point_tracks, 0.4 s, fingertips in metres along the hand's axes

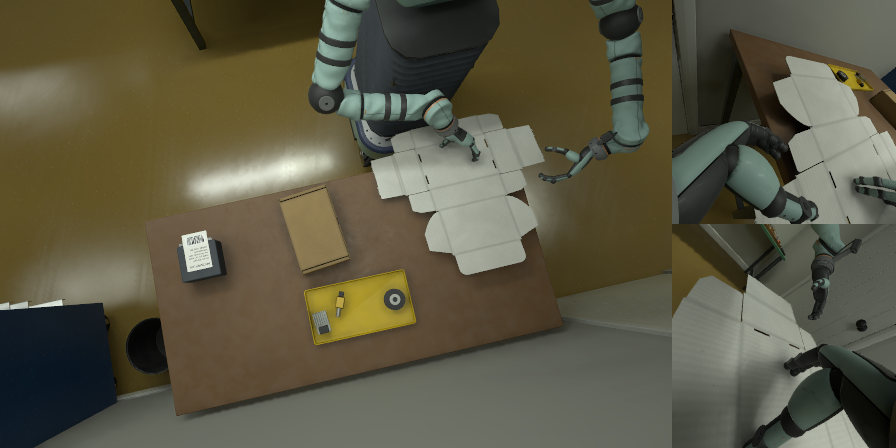R 363 -217 1287, 7 36 93, 91 37 -21, 81, tips 13 -11 103, 18 89 104, 4 90 105. L 590 -172 1219, -89 -21 41, 6 -94 -35, 62, tips 13 -2 105, 18 -77 105, 3 -77 105. Base. Camera 1975, 0 -14 -99
0: (466.1, 127.0, 1.176)
1: (441.2, 144.3, 1.298)
2: (473.9, 155.6, 1.277)
3 thumb: (0.013, -0.011, 0.103)
4 index: (0.018, 0.089, 0.104)
5 middle: (0.004, 0.090, 0.105)
10: (593.3, 168.4, 1.169)
11: (548.3, 147.2, 1.204)
12: (541.7, 176.0, 1.233)
13 thumb: (0.013, -0.002, 0.105)
14 index: (0.018, -0.077, 0.105)
15 middle: (0.003, -0.077, 0.105)
base: (0.000, 0.000, 0.000)

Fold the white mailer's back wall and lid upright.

0: (463.2, 121.1, 1.185)
1: (440.7, 144.8, 1.304)
2: (473.9, 154.2, 1.274)
3 thumb: (0.013, -0.010, 0.103)
10: (588.9, 175.3, 1.199)
11: (547.7, 152.4, 1.212)
12: (538.6, 180.5, 1.242)
13 thumb: (0.013, -0.003, 0.104)
14 index: (0.018, -0.076, 0.105)
15 middle: (0.003, -0.076, 0.105)
